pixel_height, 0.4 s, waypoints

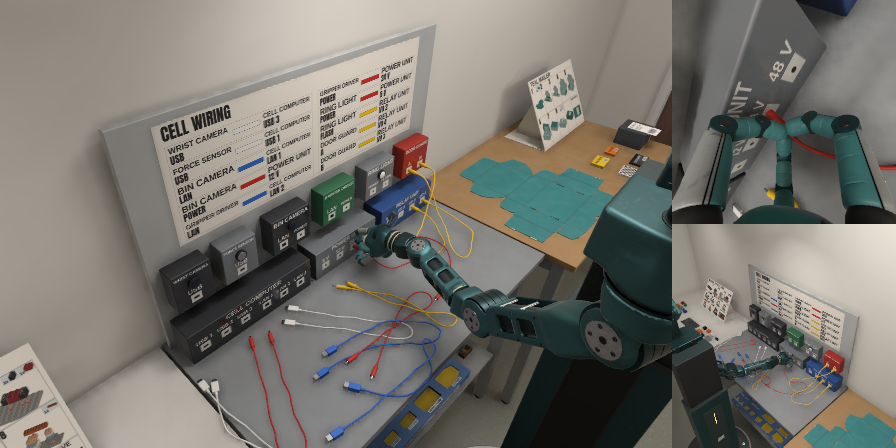R 83 938 1091, -48 73 49, 51 68 -52, 1, tips 0 -5 133, 9 5 137, -9 5 137. Base. Camera 976, 1 61 79, 100 -1 0

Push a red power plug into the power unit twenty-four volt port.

R359249039500500500499t500504498i487492489m513493489 B500500500
